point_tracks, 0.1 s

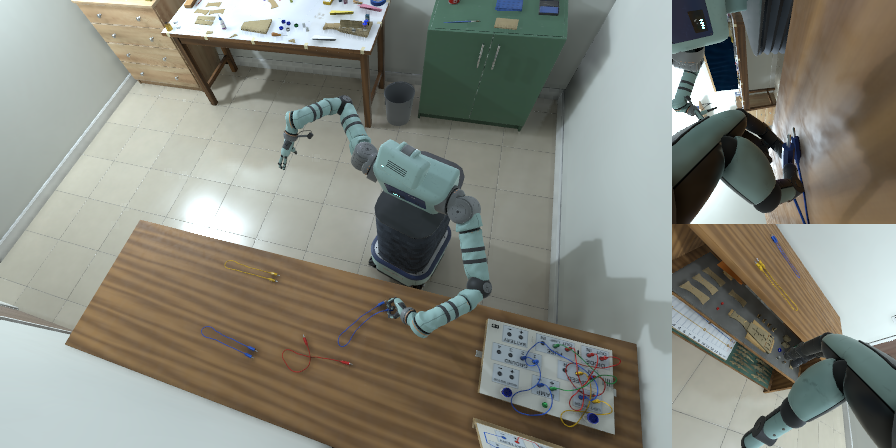R -217 -297 1608, 1 37 93, -55 77 -30, 81, tips 13 -10 103, 18 89 104, 3 90 105. L 205 347 1398, -60 42 68, 8 88 -47, 2, tips 14 -27 91, 16 -47 92, 6 -37 55. Base. Camera 1446, -13 -45 -88
0: (284.7, 144.1, 1.496)
1: (294.8, 151.5, 1.623)
2: (281.9, 167.0, 1.592)
3: (0.013, -0.010, 0.103)
4: (0.018, 0.089, 0.104)
5: (0.003, 0.090, 0.105)
10: (407.7, 301.0, 1.316)
11: (386.2, 311.6, 1.393)
12: (385.3, 306.2, 1.403)
13: (0.014, -0.027, 0.091)
14: (0.016, -0.047, 0.092)
15: (0.006, -0.037, 0.055)
base: (0.000, 0.000, 0.000)

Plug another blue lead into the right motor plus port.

0: (284.8, 144.0, 1.496)
1: (294.9, 151.4, 1.623)
2: (282.0, 166.9, 1.592)
10: (412.1, 297.7, 1.294)
11: (391.1, 311.6, 1.366)
12: (389.5, 306.7, 1.375)
13: (0.016, -0.039, 0.084)
14: (0.018, -0.036, 0.086)
15: (0.006, -0.037, 0.053)
